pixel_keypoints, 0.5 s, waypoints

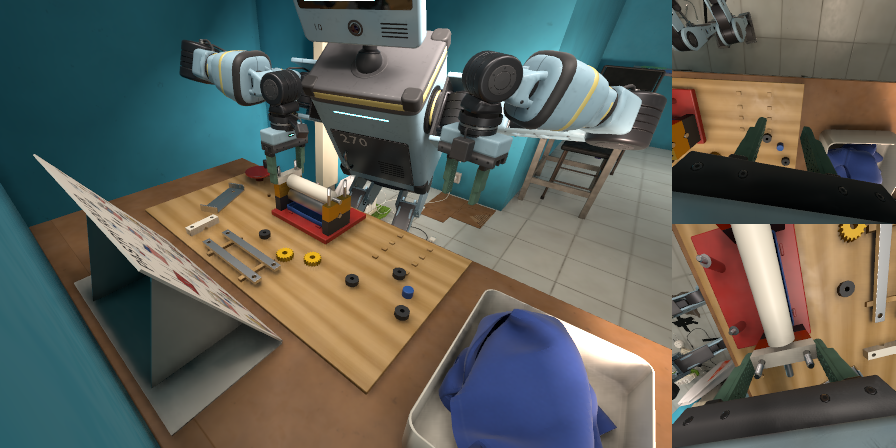R -126 -131 824, -2 84 55, -66 40 -63, 79. L 244 -62 623, -1 83 55, 62 44 -65, 48. Base. Camera 470, 2 -83 -55

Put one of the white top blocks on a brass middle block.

R448355501467414506434434495 L638361500 B500500500
